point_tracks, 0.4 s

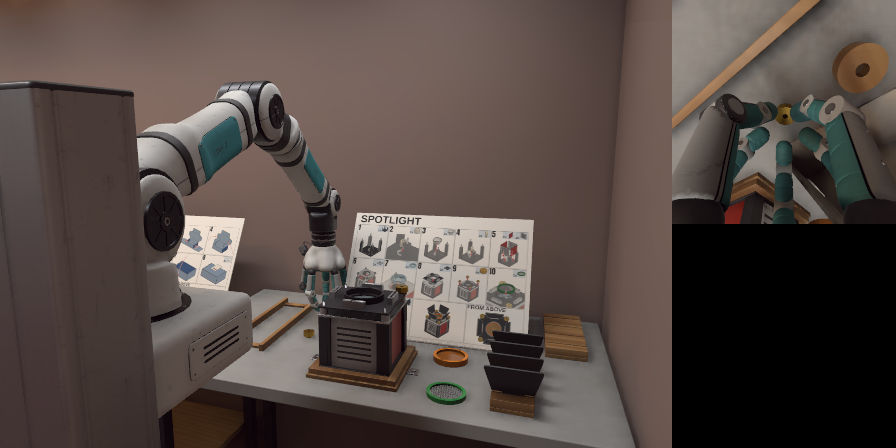R -27 196 1291, 2 99 17, 94 4 -35, 32, tips 0 -24 147, 22 -7 146, 14 19 146, -14 20 146, -22 -7 146. Base. Camera 1262, -1 -99 -17
0: (323.0, 255.0, 1.271)
1: (314.3, 301.3, 1.300)
2: (333.9, 303.2, 1.281)
3: (0.000, -0.024, 0.147)
4: (0.022, -0.007, 0.146)
5: (0.014, 0.019, 0.146)
6: (-0.014, 0.020, 0.146)
7: (-0.022, -0.007, 0.146)
base: (0.000, 0.000, 0.000)

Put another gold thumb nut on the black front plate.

0: (323.4, 255.8, 1.271)
1: (314.7, 302.0, 1.300)
2: (334.5, 304.0, 1.282)
3: (0.000, -0.024, 0.146)
4: (0.023, -0.008, 0.146)
5: (0.014, 0.020, 0.146)
7: (-0.022, -0.007, 0.147)
